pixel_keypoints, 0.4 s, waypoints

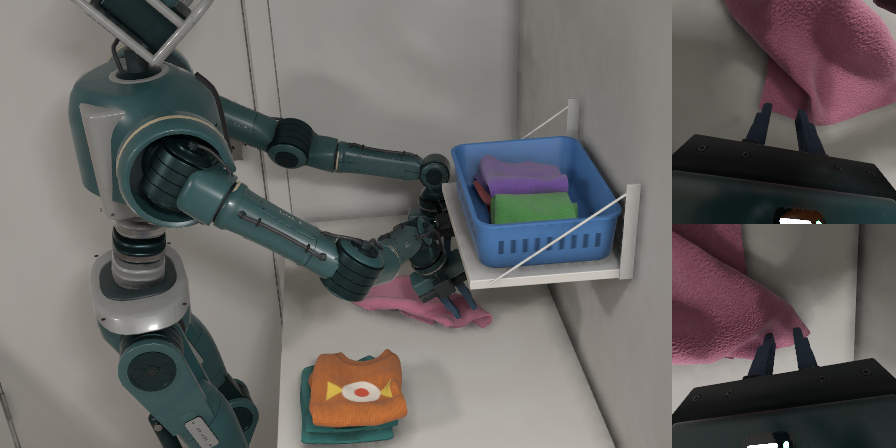R 255 166 1858, 53 69 49, 84 -49 -23, 26. L 212 85 1983, 5 93 38, -99 -1 15, 34. Base. Camera 1845, -8 -88 -48

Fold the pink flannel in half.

R594555495614623496634607495 L596477502586558498609555501 B500500500
